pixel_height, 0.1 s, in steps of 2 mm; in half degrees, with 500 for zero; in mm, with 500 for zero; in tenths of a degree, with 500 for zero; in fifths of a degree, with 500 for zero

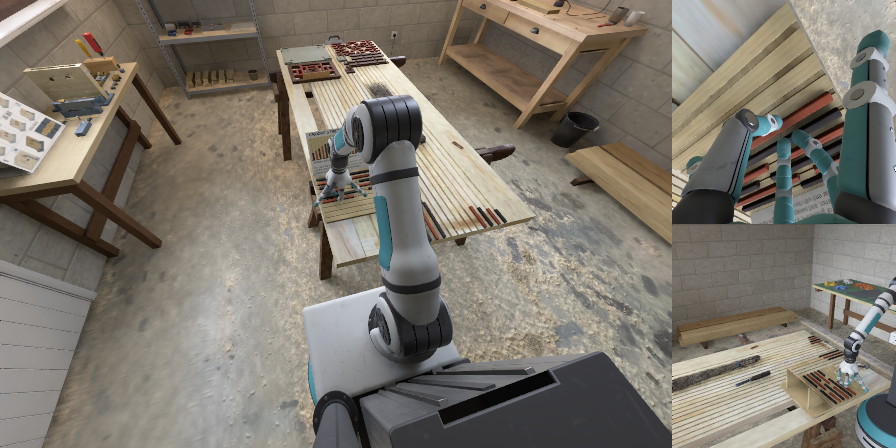R 12 744 650, 0 100 0, -25 0 97, 19, tips 0 -17 146, 108 -35 134, 11 15 146, -10 14 146, -110 -36 132. Base. Head -15 56. Camera 1538, 0 83 56, 100 0 0

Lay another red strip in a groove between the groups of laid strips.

R338197390500500500501t500500500i503499498m500500500r500500500l497499497 B500500500 E501500
